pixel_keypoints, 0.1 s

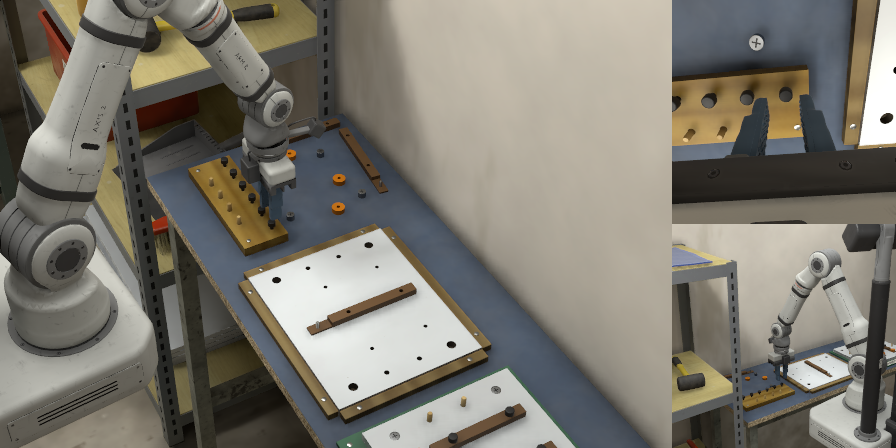R -112 -31 1930, 0 74 67, 48 59 -65, 27. Base. Camera 1344, 0 -74 -67

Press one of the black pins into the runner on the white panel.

R432401504428470504440494504 B500500500
